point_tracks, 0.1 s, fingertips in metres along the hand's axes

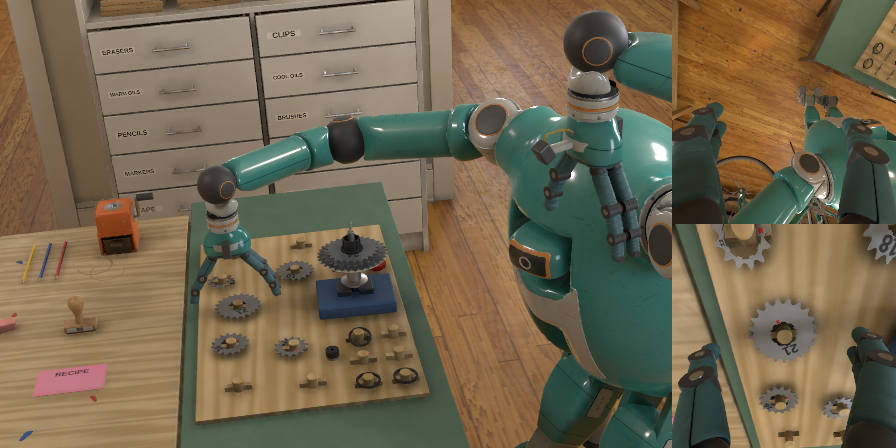R -196 133 1990, 10 88 47, 99 -13 3, 126, tips 0 -80 143, 12 80 144, -12 79 144. L 313 -2 1277, 7 88 47, -42 -40 81, 126, tips 0 75 145, 12 -74 147, -12 -74 147. Base. Camera 1092, -7 -88 -47
0: (225.1, 238.0, 1.933)
1: (197.2, 296.6, 1.987)
2: (271.8, 286.4, 1.992)
3 thumb: (0.000, -0.080, 0.143)
4 index: (0.012, 0.080, 0.144)
5 middle: (-0.012, 0.079, 0.144)
10: (590.1, 133.1, 1.220)
11: (551.1, 199.5, 1.336)
12: (624.1, 246.0, 1.217)
13 thumb: (0.000, 0.075, 0.145)
14 index: (0.012, -0.074, 0.147)
15 middle: (-0.012, -0.074, 0.147)
base: (0.000, 0.000, 0.000)

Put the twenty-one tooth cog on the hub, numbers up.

0: (225.9, 242.0, 1.938)
1: (199.1, 300.1, 1.992)
2: (270.7, 290.6, 1.997)
3 thumb: (0.000, -0.069, 0.146)
4 index: (0.012, 0.065, 0.147)
5 middle: (-0.012, 0.066, 0.147)
10: (590.5, 133.0, 1.220)
11: (551.4, 199.3, 1.336)
12: (624.4, 245.9, 1.217)
